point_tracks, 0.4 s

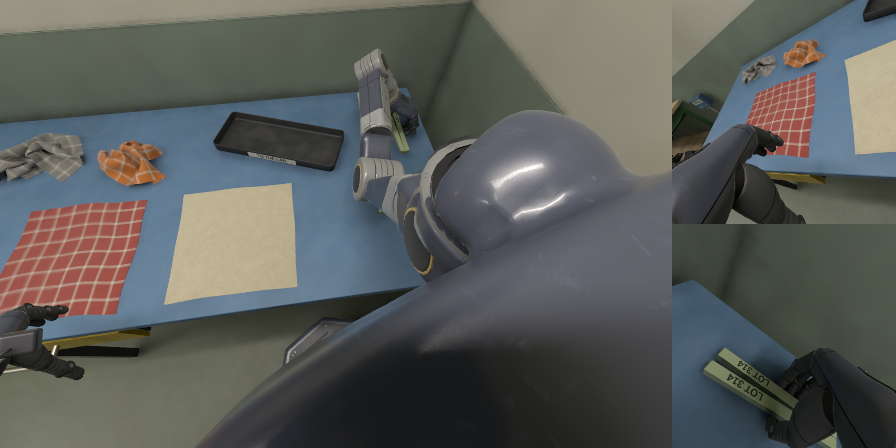R 196 -311 818, 0 45 89, 99 -14 7, 35, tips 16 21 125, 21 71 126, 4 71 125, -13 71 122, -27 90 109. L -440 190 412, 0 47 88, 64 68 -36, 96, tips 15 12 123, 21 -106 124, 4 -106 125, -13 -107 122, -28 -104 102. Base. Head -40 62. Camera 1452, 0 -47 -88
0: (405.2, 92.5, 0.711)
1: (387.6, 127.4, 0.816)
2: (404.1, 125.5, 0.820)
3: (0.016, 0.021, 0.125)
4: (0.021, 0.071, 0.126)
5: (0.004, 0.071, 0.125)
6: (-0.013, 0.071, 0.122)
7: (-0.027, 0.090, 0.109)
10: (-30.0, 333.8, 0.306)
11: (73.8, 371.7, 0.391)
12: (55.3, 311.3, 0.433)
13: (0.015, 0.012, 0.123)
14: (0.021, -0.106, 0.124)
15: (0.004, -0.106, 0.125)
16: (-0.013, -0.107, 0.122)
17: (-0.028, -0.104, 0.102)
base: (0.000, 0.000, 0.000)
head: (-0.698, 1.083)

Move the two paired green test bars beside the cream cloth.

0: (405.1, 92.8, 0.712)
1: (391.2, 127.2, 0.818)
2: (400.4, 126.1, 0.820)
3: (0.015, 0.027, 0.125)
4: (0.021, 0.059, 0.126)
5: (0.004, 0.063, 0.125)
6: (-0.013, 0.063, 0.122)
10: (-29.9, 333.7, 0.306)
11: (73.9, 371.5, 0.391)
12: (55.3, 311.2, 0.433)
